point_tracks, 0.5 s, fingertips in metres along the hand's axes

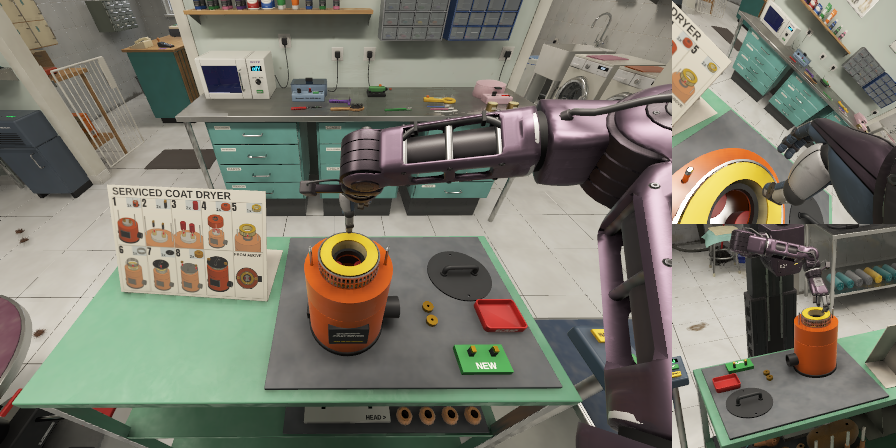R 25 -11 528, 0 75 66, 0 -66 75, 40, tips 13 13 105, 20 66 106, 5 65 105, -9 34 55, -18 33 50. Base. Camera 653, 0 -75 -66
0: (349.8, 162.3, 0.449)
1: (348.3, 227.6, 0.506)
2: (347.1, 207.8, 0.551)
3 thumb: (0.013, 0.013, 0.105)
4 index: (0.020, 0.066, 0.106)
5 middle: (0.005, 0.065, 0.105)
6 ring: (-0.009, 0.034, 0.055)
7 little: (-0.018, 0.033, 0.050)
base: (0.000, 0.000, 0.000)

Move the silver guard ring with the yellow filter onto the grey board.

0: (349.9, 175.4, 0.466)
1: (348.4, 237.0, 0.523)
2: (347.2, 217.2, 0.568)
